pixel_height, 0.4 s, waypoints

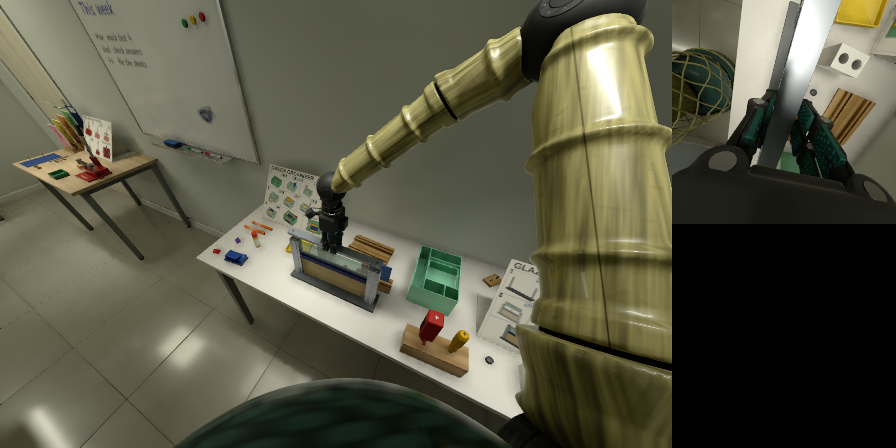R -13 566 534, -1 100 1, 45 0 89, 30. Base. Camera 825, 0 66 75, 100 0 0

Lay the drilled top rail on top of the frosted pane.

R332244253499500500470
